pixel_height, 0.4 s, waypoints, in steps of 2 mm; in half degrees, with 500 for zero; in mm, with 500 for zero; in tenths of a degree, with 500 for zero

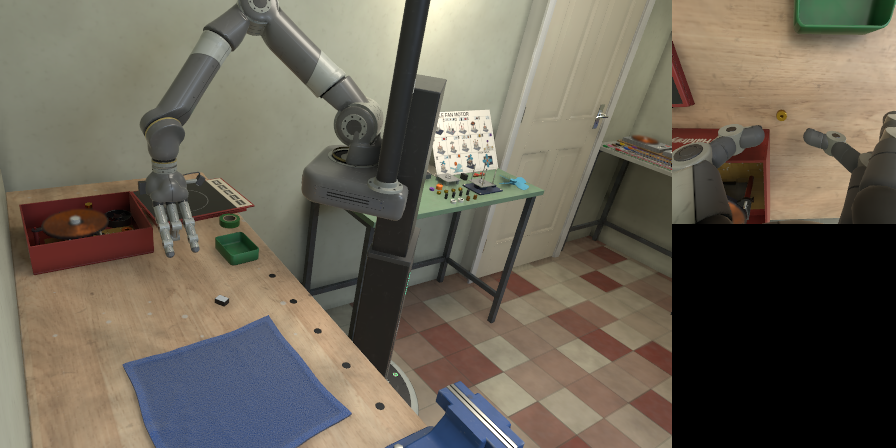R -363 670 1149, 3 100 -5, 54 -5 -84, 48, tips 0 -36 159, 30 124 157, 0 35 161, -30 123 159. Base. Camera 1615, 5 46 89, 99 -12 0

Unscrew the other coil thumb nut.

R159210502501554499502t500499500i500499501m500501500r500502498 B500500500
